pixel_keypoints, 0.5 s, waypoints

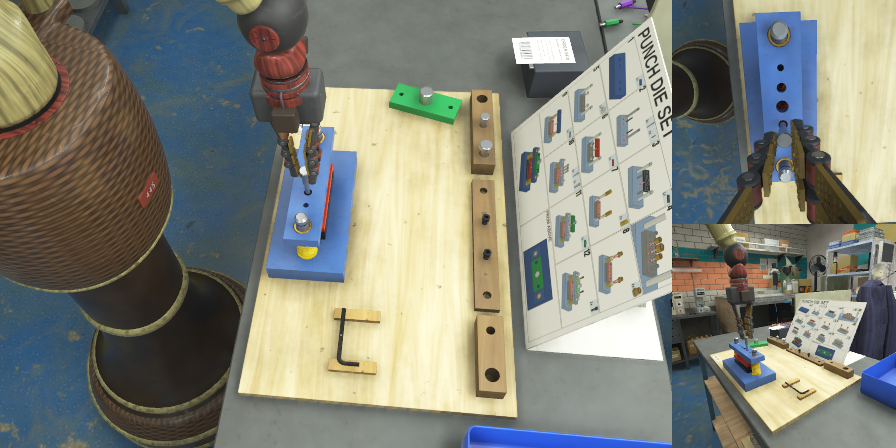R -50 -90 917, 8 54 84, 99 4 -12, 15. Base. Camera 1774, -5 -54 -84

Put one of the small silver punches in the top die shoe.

R456354532459430528477431528 B500500500
